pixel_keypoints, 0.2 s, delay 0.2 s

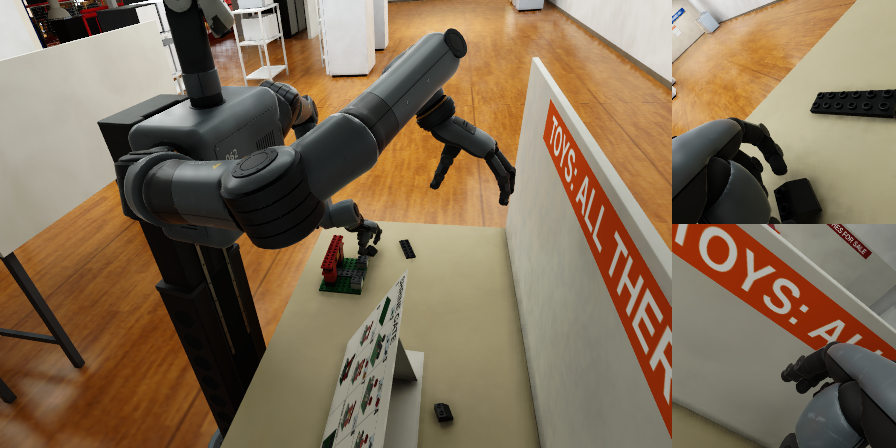R 237 -68 736, 9 83 55, 92 13 -36, 96, tips 17 -13 122, 29 106 123, 6 107 125, -18 107 121. L 110 80 1374, 9 84 54, -49 51 -71, 26, tips 17 -17 107, 27 -75 109, 6 -43 75, -13 -40 66. Base. Camera 1606, -9 -83 -55

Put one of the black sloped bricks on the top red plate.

R637345500 L530494505530543508535535502t500495500i499508499m500500500r500500500 B500500500
